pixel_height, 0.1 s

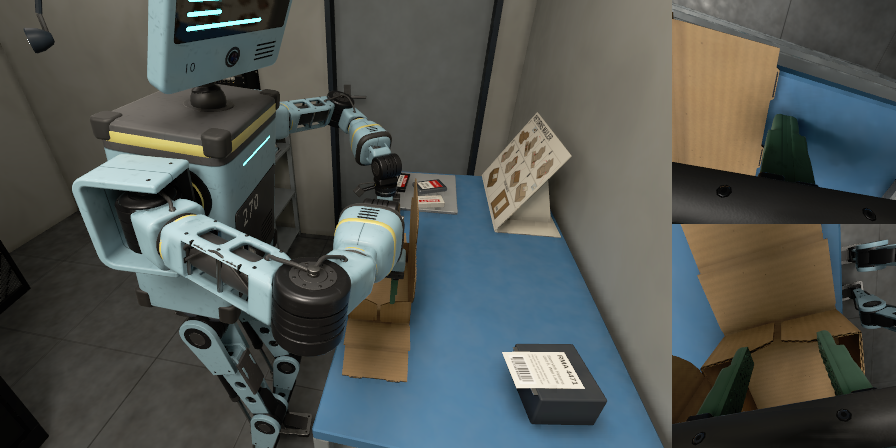R 69 591 630, -1 100 0, -99 -1 17, 60. L 131 657 1024, 0 100 0, 17 0 99, 0. Base. Camera 672, -2 53 85, 100 4 0

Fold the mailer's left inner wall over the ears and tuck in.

R375299069500500501502 L383227009500500500501 B500500500
